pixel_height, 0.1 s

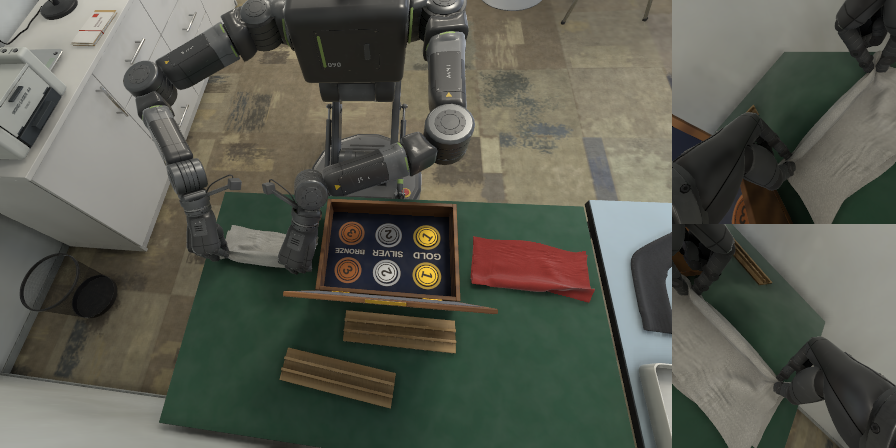R -381 797 321, 0 100 -5, 8 -5 -100, 0, tips 14 37 125, 17 51 126, 6 44 65, -10 41 58, -21 40 52. L -187 797 283, -2 100 -4, 43 5 90, 0, tips 15 -31 123, 18 -44 123, 7 -44 65, -10 -40 58, -21 -40 53. Base. Camera 835, -10 89 43, 99 11 0

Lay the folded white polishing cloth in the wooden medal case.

R222248055500500500500t502521492i504481492m500501498r500501499l500500499 L296259054500500500500t502484495i503514493m500499498r499499499l500499498 B500500500
